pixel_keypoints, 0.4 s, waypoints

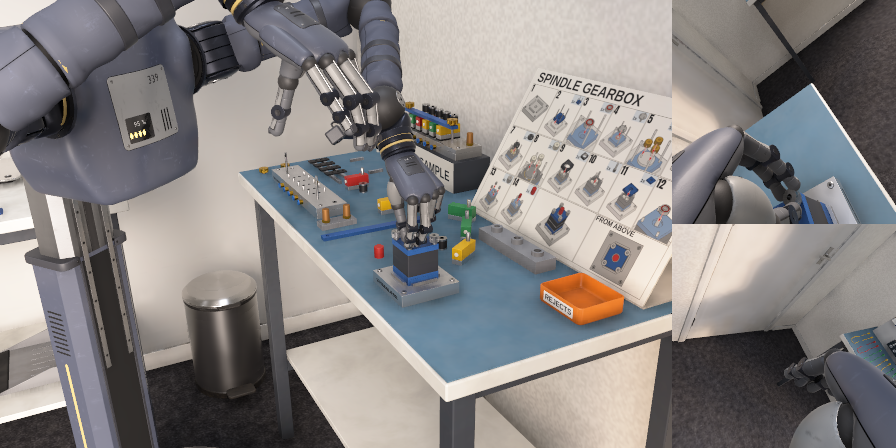R -14 -100 748, 5 92 38, 87 15 -47, 96, tips 15 -12 123, 21 106 124, 4 106 125, -13 107 122, -28 104 102. L 120 22 1154, 5 92 39, -44 -33 84, 7, tips 14 -35 124, 24 -58 125, 6 -57 126, -10 -42 56, -22 -42 51. Base. Camera 575, -5 -92 -38

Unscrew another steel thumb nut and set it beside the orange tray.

R478185500 L571416499566518493578520505t502491497i499505498m500506497r499500500l500500500 B500500500
